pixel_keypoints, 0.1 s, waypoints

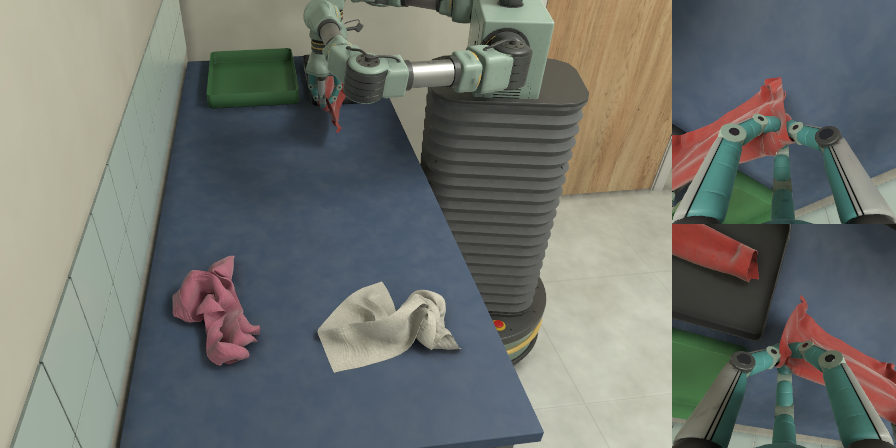R -10 -484 1843, 0 80 60, -7 60 -80, 1, tips 0 -4 147, 8 8 147, -8 6 148. L -36 -339 1650, 0 79 61, -9 61 -79, 2, tips 0 5 146, 11 -6 145, -5 -7 148. Base. Camera 874, 0 -80 -61

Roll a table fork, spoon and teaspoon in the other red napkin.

R496209500497260511495274488t500534472i461475459m541476456 L486256500485326488488309511t500468474i462522464m540527454 B500499499
